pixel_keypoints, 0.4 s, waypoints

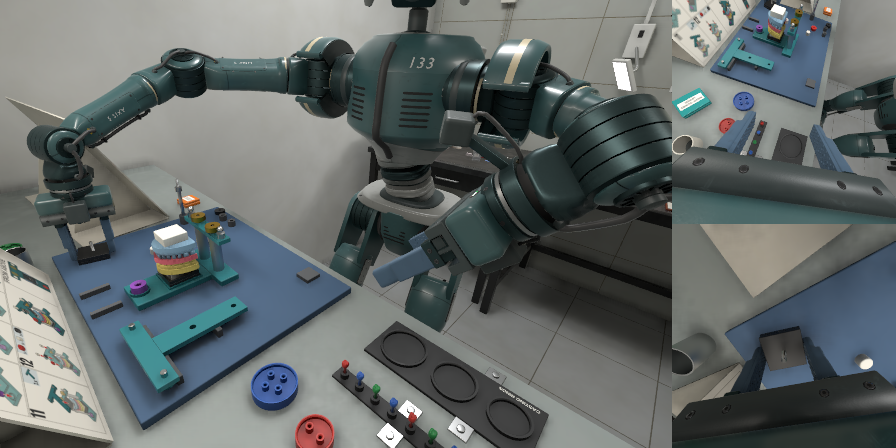R -484 50 678, -3 89 46, 85 -22 48, 52. L 78 38 384, -59 42 69, 60 -35 72, 76. Base. Camera 1249, 3 -89 -46

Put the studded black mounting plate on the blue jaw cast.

R237446494238537498276525491 L666477500 B500500500
